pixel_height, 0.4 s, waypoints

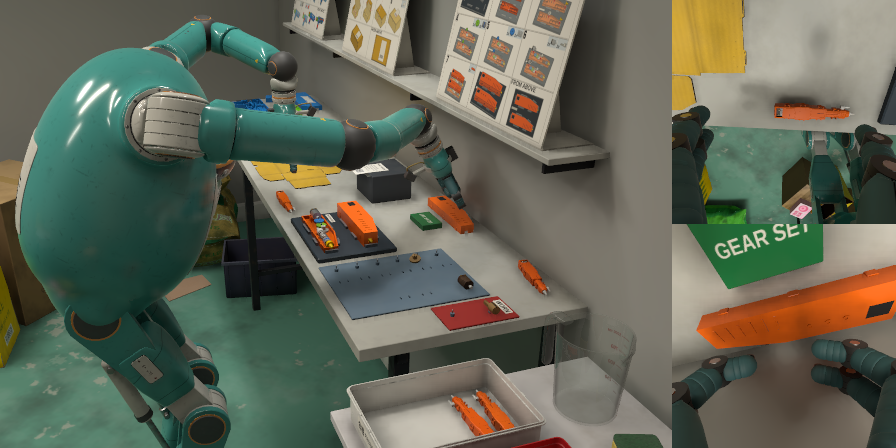R 280 611 1558, 47 87 12, -11 -8 99, 44, tips 0 -31 130, 12 30 131, -12 30 130. L -137 555 1726, -1 100 0, 30 0 -95, 126, tips 0 75 145, 12 -74 147, -12 -74 147. Base. Camera 661, -1 39 92, 100 2 0

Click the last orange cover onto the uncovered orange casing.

R459200047501501499501t500500500i500500500m500500500 L285157106500500499500 B500500500
